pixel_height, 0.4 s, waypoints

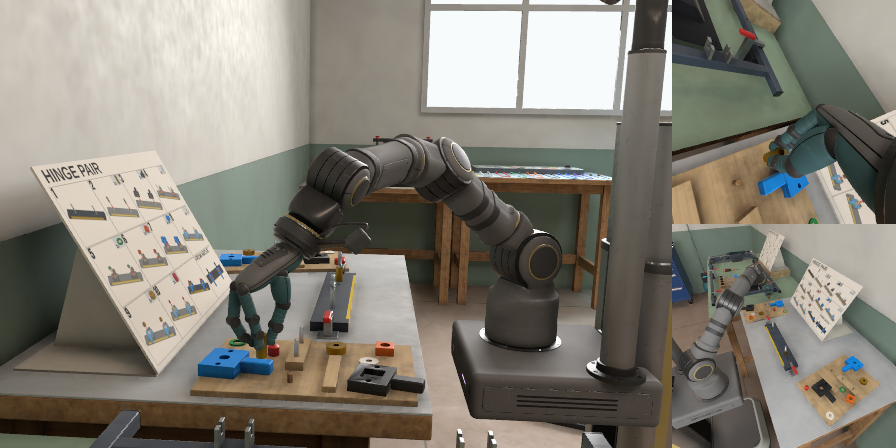R -87 259 705, 0 100 0, -90 0 -44, 5, tips 12 27 104, 20 43 106, 6 46 105. Base. Camera 327, 0 17 99, 100 -2 0

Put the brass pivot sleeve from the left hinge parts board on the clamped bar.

R291284107499500502495t504511497i500498498m499496498 B500500500
